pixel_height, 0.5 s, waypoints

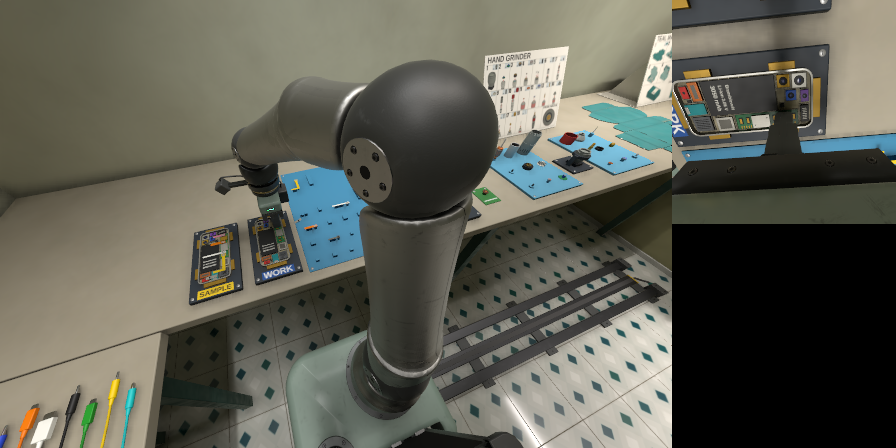R -162 459 397, 0 100 1, -33 -1 95, 0. Camera 485, 0 76 65, 100 0 0

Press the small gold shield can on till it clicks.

R283218041499500499515
